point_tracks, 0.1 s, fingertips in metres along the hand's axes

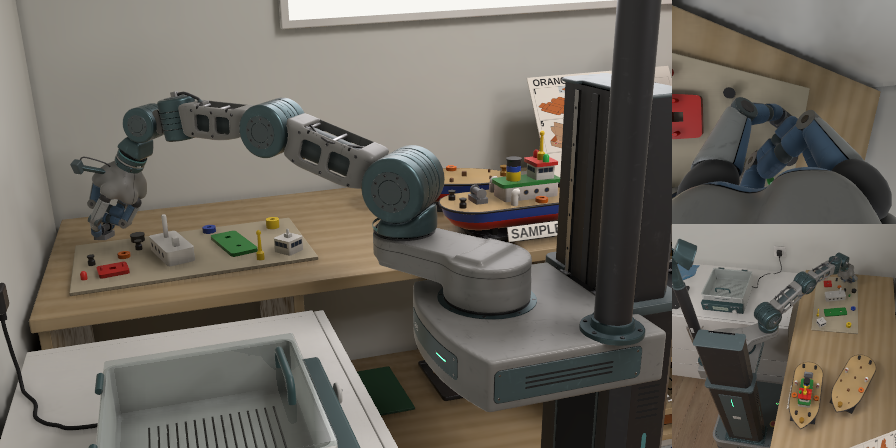R -493 7 1574, -46 79 40, 25 -32 91, 32, tips 0 -16 157, -23 0 97, 0 35 161, 14 0 130. Base. Camera 557, -4 -94 -32
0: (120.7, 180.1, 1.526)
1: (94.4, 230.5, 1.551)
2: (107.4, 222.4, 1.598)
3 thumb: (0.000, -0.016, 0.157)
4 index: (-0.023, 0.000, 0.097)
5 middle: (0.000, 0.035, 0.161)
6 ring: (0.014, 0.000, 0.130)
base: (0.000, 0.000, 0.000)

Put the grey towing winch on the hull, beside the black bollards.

0: (127.6, 166.7, 1.519)
1: (102.9, 216.4, 1.550)
2: (112.1, 211.0, 1.584)
3 thumb: (0.000, -0.010, 0.154)
4 index: (-0.023, 0.000, 0.099)
5 middle: (0.000, 0.026, 0.159)
6 ring: (0.018, 0.000, 0.127)
